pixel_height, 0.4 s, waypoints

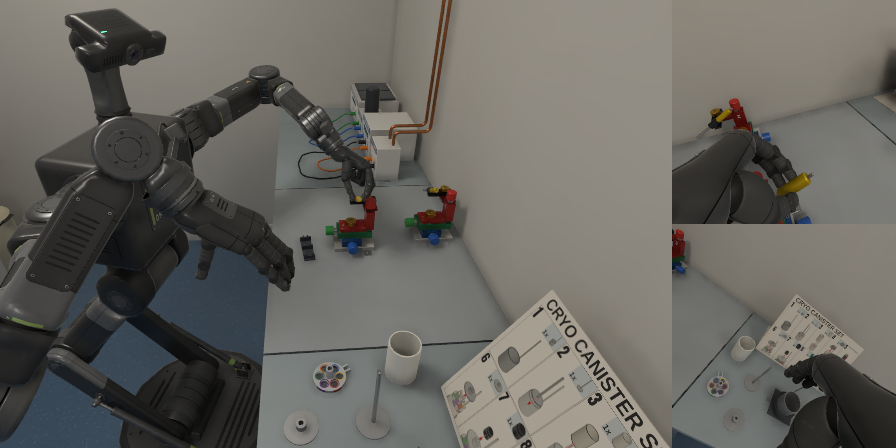R -123 388 437, 0 100 0, 100 0 3, 96, tips 15 -12 123, 21 106 124, 4 106 125, -13 107 122, -28 104 102. L 67 562 940, 5 87 -50, -99 -1 -10, 10, tips 15 -35 124, 24 -59 126, 6 -60 125, -10 -43 56, -22 -42 51. Base. Camera 746, 1 57 82, 100 -2 0

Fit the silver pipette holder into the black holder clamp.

R243271358500500500500 L356195178500500500490t502482493i498510496m500509496r500500500l500500500 B500499500
